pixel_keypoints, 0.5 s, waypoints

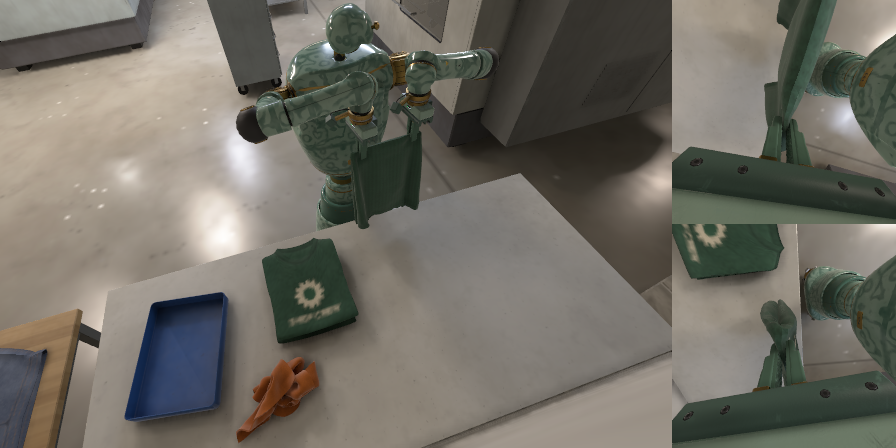R 78 -216 963, 8 61 79, -41 -70 58, 7. L 239 -279 993, 6 61 79, -40 -71 58, 8. Base. Camera 1853, -7 -61 -79

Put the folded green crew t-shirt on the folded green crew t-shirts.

R524342500525396503523390497 L579315500573365497575370503 B451394473
